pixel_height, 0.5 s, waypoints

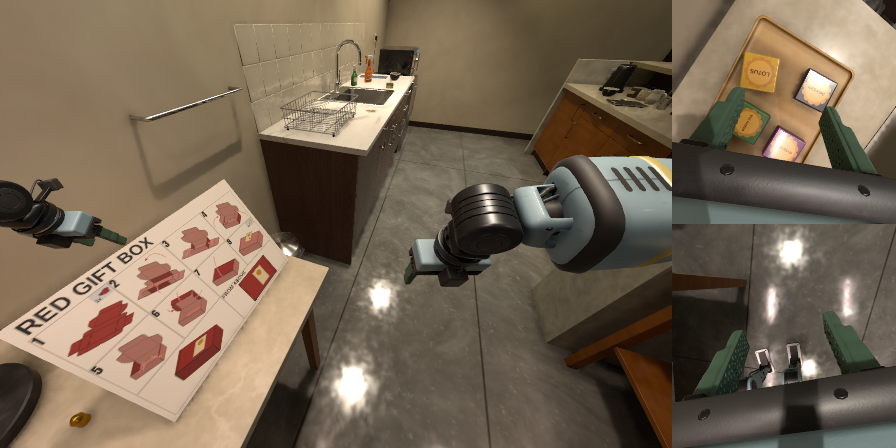R 188 391 268, 0 97 24, 100 0 0, 70. L -589 412 394, -1 91 42, 100 -1 4, 70. Base. Head 0 42. Camera 568, 0 67 74, 100 0 0

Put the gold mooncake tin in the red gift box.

R427277177 L108252100503499501500 B500500500
